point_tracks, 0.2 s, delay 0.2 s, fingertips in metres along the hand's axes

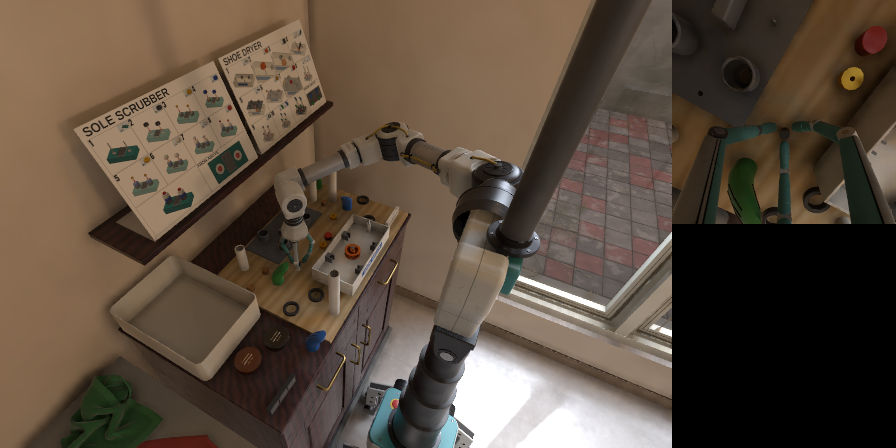R -131 135 1293, 0 72 69, 89 32 -33, 27, tips 0 -20 199, 17 10 199, -16 10 199. Base. Camera 1019, 0 -72 -69
0: (294.8, 237.9, 1.210)
1: (291.5, 259.5, 1.301)
2: (303.0, 264.3, 1.286)
3 thumb: (0.000, -0.020, 0.199)
4 index: (0.017, 0.010, 0.199)
5 middle: (-0.016, 0.010, 0.199)
base: (0.000, 0.000, 0.000)

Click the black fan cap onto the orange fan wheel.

0: (294.8, 237.8, 1.210)
1: (292.5, 259.9, 1.300)
2: (302.1, 263.8, 1.287)
3 thumb: (0.000, -0.015, 0.199)
4 index: (0.013, 0.008, 0.199)
5 middle: (-0.013, 0.008, 0.199)
